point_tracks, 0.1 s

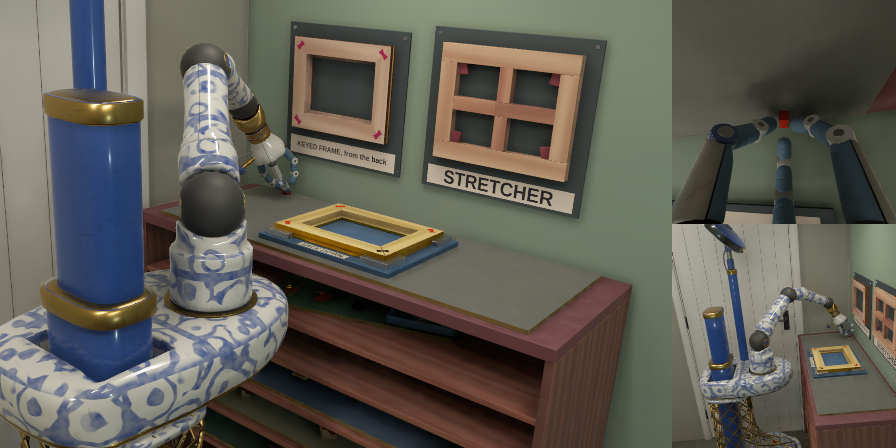R -128 -102 1912, 38 74 56, -16 -55 82, 20, tips 0 -18 146, 15 9 146, -16 9 146. Base. Camera 519, 6 -95 -30
0: (264.5, 145.8, 1.845)
1: (285.6, 187.1, 1.896)
2: (284.0, 179.2, 1.929)
3: (0.000, -0.018, 0.146)
4: (0.015, 0.009, 0.146)
5: (-0.016, 0.009, 0.146)
base: (0.000, 0.000, 0.000)

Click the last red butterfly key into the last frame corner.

0: (265.8, 147.9, 1.849)
1: (286.6, 188.2, 1.904)
2: (285.3, 182.0, 1.930)
3: (0.000, -0.014, 0.146)
4: (0.011, 0.006, 0.147)
5: (-0.013, 0.007, 0.147)
